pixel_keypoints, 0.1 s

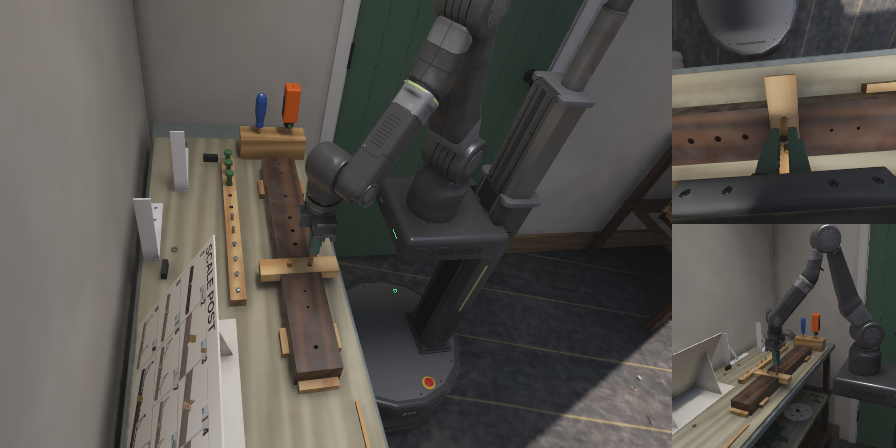R -48 49 1019, -17 70 69, 21 71 -67, 9. Base. Camera 871, 17 -70 -69

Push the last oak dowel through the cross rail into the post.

R485475503476528500477538505 B500500500
